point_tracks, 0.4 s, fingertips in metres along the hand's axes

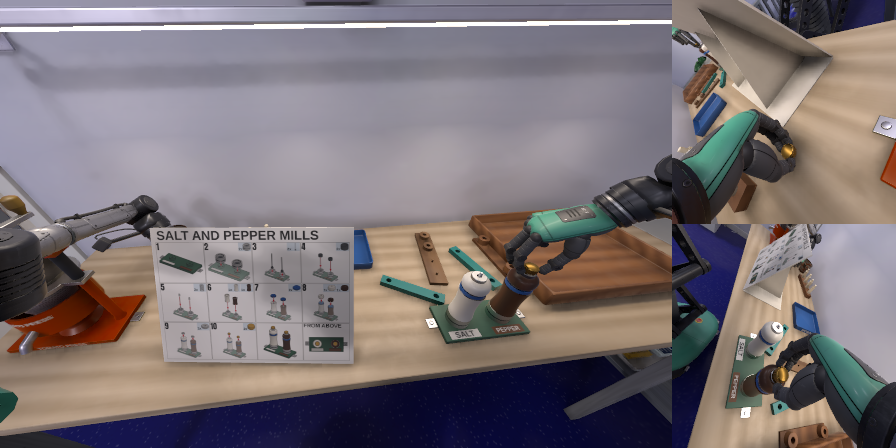R 382 84 436, 3 80 59, -95 -16 27, 25, tips 14 27 123, 25 66 125, 7 68 125, -10 42 58, -22 41 52. L -402 155 630, 1 80 60, -90 -25 35, 16, tips 14 -30 125, 23 -62 125, 6 -59 125, -10 -43 56, -22 -42 51. Base. Camera 511, -2 -80 -60
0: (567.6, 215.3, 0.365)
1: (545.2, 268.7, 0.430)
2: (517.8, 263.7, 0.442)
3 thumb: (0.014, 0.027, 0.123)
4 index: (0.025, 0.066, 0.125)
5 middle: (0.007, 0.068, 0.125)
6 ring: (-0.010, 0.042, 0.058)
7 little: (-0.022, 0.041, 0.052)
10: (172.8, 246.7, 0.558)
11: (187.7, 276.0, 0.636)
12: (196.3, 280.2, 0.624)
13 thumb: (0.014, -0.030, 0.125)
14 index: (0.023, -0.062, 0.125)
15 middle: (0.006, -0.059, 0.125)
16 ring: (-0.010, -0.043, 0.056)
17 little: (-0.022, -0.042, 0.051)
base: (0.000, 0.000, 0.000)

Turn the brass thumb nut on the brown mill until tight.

0: (570.5, 211.3, 0.360)
1: (548.2, 266.4, 0.424)
2: (518.7, 260.1, 0.439)
3 thumb: (0.014, 0.026, 0.124)
4 index: (0.024, 0.067, 0.126)
6 ring: (-0.010, 0.040, 0.064)
7 little: (-0.021, 0.040, 0.057)
10: (170.9, 240.4, 0.544)
11: (188.1, 272.2, 0.620)
12: (193.3, 274.5, 0.613)
13 thumb: (0.016, -0.040, 0.123)
14 index: (0.023, -0.054, 0.122)
15 middle: (0.006, -0.056, 0.124)
